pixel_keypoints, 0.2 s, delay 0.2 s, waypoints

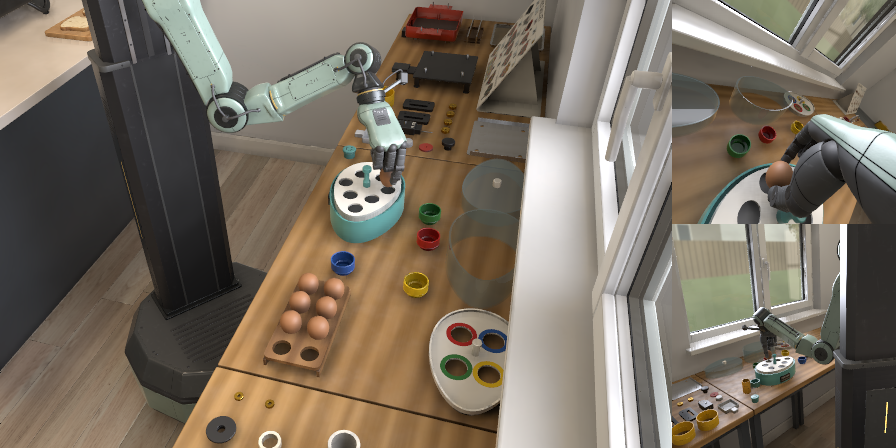R 124 -123 1464, 2 78 63, 33 59 -74, 22, tips 19 27 149, 20 84 150, 8 54 76, -13 52 68. Base. Camera 957, -1 -78 -63

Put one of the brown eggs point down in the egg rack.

R553364507549424503553435511t500511498i502490498m500500500r500500500 B500500500
